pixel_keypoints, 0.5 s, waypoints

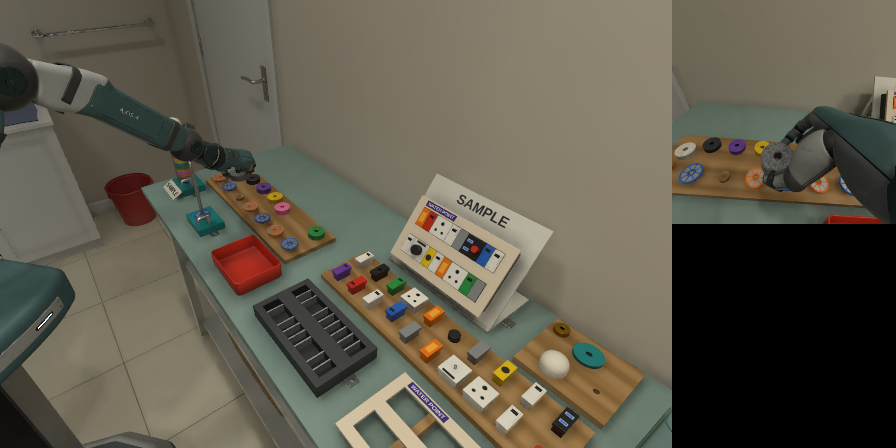R -272 -144 1126, -18 34 92, 94 -20 26, 28, tips 15 16 124, 14 75 125, 6 44 63. Base. Camera 718, -1 -81 -58

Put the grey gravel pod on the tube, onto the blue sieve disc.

R355345479351385477363382478t500509499i501491499m500500500 B500500500
